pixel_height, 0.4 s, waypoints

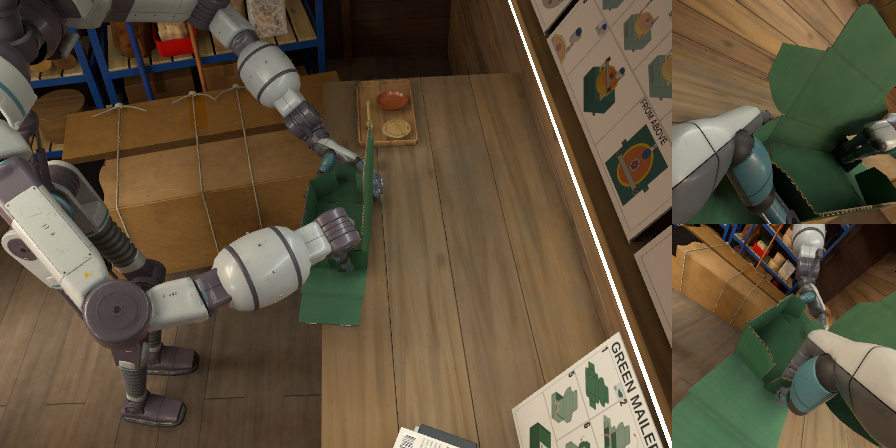R -38 1241 1046, 19 98 -1, -1 1 100, 0, tips 21 46 153, 25 63 155, 9 56 76. L -50 1247 1270, -6 49 -87, -100 0 7, 119, tips 21 32 141, 30 -147 142, 6 -148 143. Base. Camera 1278, -4 73 68, 100 5 0

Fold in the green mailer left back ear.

R347259040501500500500t500499500i500501499m500500500 L343196033500500500500t501500500i500501502m500500500 B500500500
